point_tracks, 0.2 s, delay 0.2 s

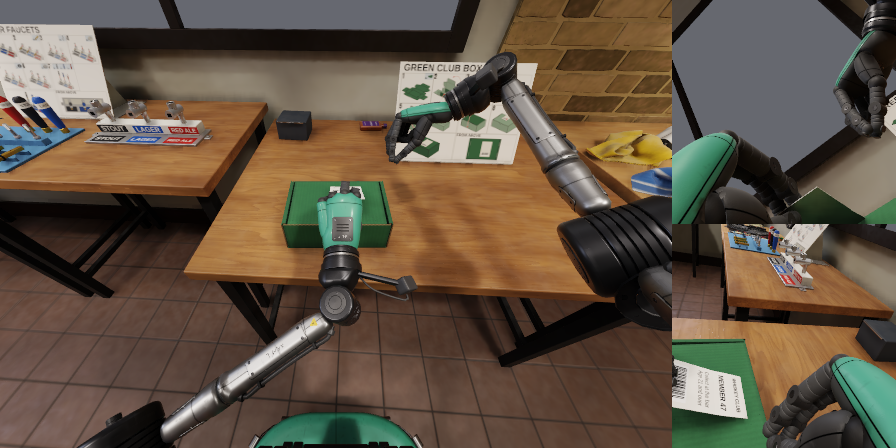R 135 -153 510, -36 81 46, -82 -51 26, 0, tips 15 41 124, 23 50 125, 6 51 125, -10 41 60, -21 40 55. L 24 -53 466, 0 -41 91, -1 91 41, 0, tips 15 -41 124, 24 -53 125, 7 -52 125, -10 -43 56, -22 -42 51. Base. Head 0 34. Camera 433, 0 -68 -73
0: (422.6, 99.5, 0.455)
1: (398.3, 157.6, 0.508)
2: (390.4, 153.9, 0.513)
3: (0.015, 0.041, 0.124)
4: (0.023, 0.050, 0.125)
5: (0.006, 0.051, 0.125)
6: (-0.010, 0.041, 0.060)
7: (-0.021, 0.040, 0.055)
10: (350.1, 220.7, 0.356)
11: (346.6, 202.0, 0.470)
12: (346.9, 192.8, 0.461)
13: (0.015, -0.041, 0.124)
14: (0.024, -0.053, 0.125)
15: (0.007, -0.052, 0.125)
16: (-0.010, -0.043, 0.056)
17: (-0.022, -0.042, 0.051)
base: (0.000, 0.000, 0.000)
head: (0.000, 0.601)

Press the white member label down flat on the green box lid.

0: (388.1, 108.9, 0.449)
1: (373.3, 167.3, 0.510)
2: (365.2, 164.3, 0.514)
3: (0.015, 0.045, 0.123)
4: (0.024, 0.048, 0.124)
5: (0.006, 0.050, 0.124)
6: (-0.010, 0.041, 0.061)
10: (350.7, 220.2, 0.357)
11: (346.6, 201.7, 0.470)
12: (346.8, 192.5, 0.462)
13: (0.015, -0.049, 0.121)
14: (0.023, -0.048, 0.123)
15: (0.006, -0.047, 0.123)
17: (-0.021, -0.042, 0.051)
head: (-0.001, 0.601)
